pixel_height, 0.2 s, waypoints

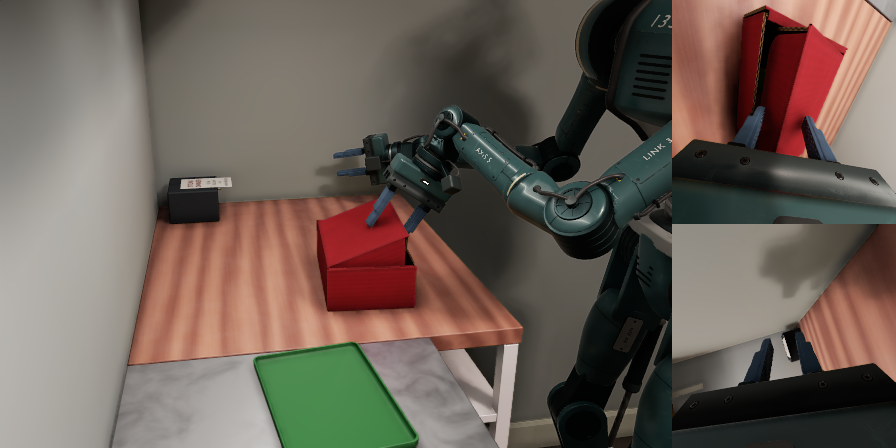R 13 405 1526, -92 21 34, 20 98 -7, 32. L 90 404 1089, -54 84 -5, -84 -54 -8, 52. Base. Camera 508, 0 34 94, 100 0 0

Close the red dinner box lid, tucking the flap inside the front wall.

R340163104500500500500 L388229099503500472504 B500500500
